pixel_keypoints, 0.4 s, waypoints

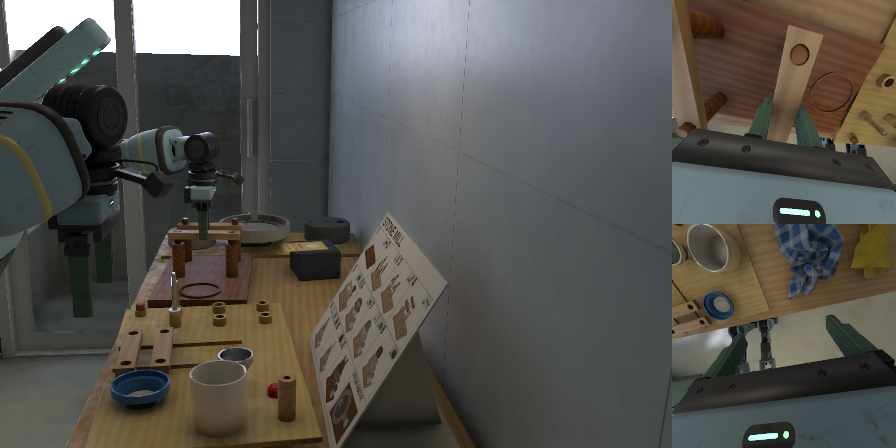R -292 78 805, -3 97 24, 13 24 -96, 110. L -322 22 1624, -3 97 23, 8 24 -97, 31. Base. Camera 1358, 3 -97 -24

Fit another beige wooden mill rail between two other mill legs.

R254450500 L368446501368519510369516492 B500500500
